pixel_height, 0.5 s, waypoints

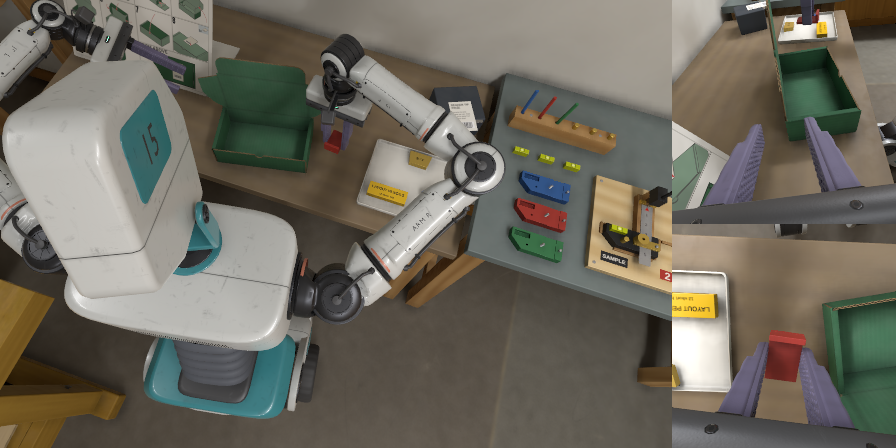R 39 810 529, 0 100 0, -91 0 41, 35. L -340 782 668, 86 50 -11, -13 0 -99, 46. Base. Camera 929, 4 93 36, 100 -5 0

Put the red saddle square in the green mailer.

R293137091500467501495 L176078147 B500500500
